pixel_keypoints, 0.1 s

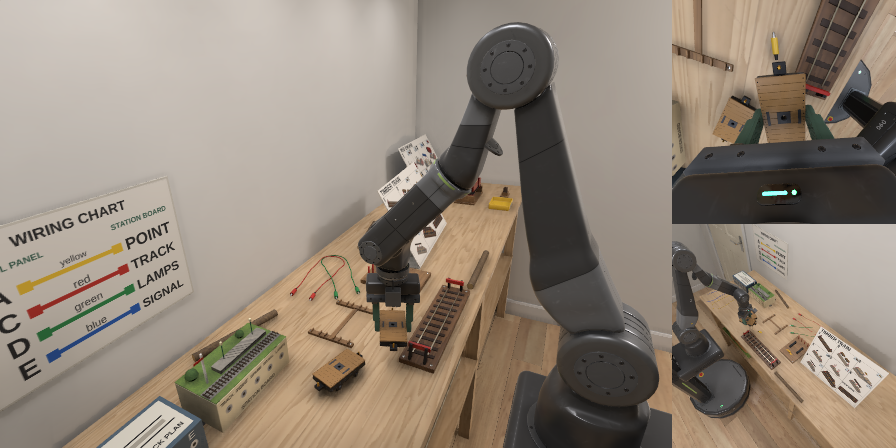R 127 225 856, 6 93 37, 99 -1 -13, 58. Base. Camera 651, -6 -92 -38

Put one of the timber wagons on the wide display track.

R571567529555633533585638524 B500500500
